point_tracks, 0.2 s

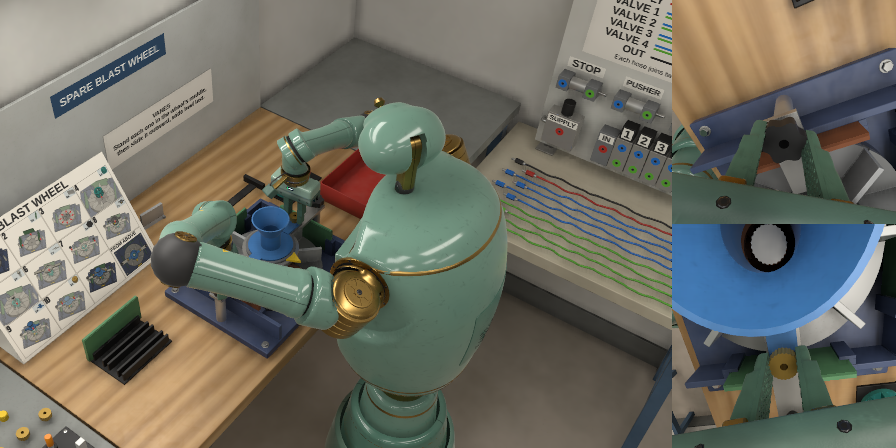R -101 -19 1939, -5 72 69, -88 -36 32, 23. L -262 142 1772, -5 73 68, -37 -65 66, 34. Base. Camera 1438, 5 -73 -69
0: (294.4, 177.7, 1.856)
1: (301.2, 218.2, 1.932)
2: (286.2, 212.0, 1.945)
10: (215.4, 248.8, 1.690)
11: (215.0, 278.2, 1.790)
12: (221.4, 295.0, 1.754)
base: (0.000, 0.000, 0.000)

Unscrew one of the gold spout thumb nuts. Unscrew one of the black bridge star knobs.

0: (294.6, 177.4, 1.856)
1: (302.4, 219.8, 1.927)
2: (285.4, 209.8, 1.950)
10: (215.5, 248.1, 1.689)
11: (216.7, 274.2, 1.796)
12: (220.6, 297.1, 1.748)
